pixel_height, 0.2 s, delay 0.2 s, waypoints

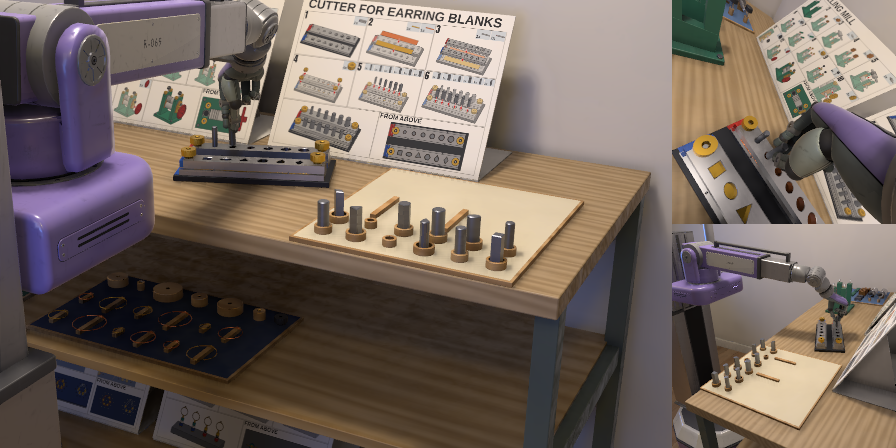R -175 544 1856, 0 100 0, -28 0 96, 4, tips 15 38 122, 24 58 122, 7 55 123, -8 29 69, -17 31 61. Base. Camera 626, 0 37 93, 100 -1 0

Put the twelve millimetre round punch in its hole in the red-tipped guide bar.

R232123079500498501496t499505498i499498499m499497499r500500499l501500501 B500500500
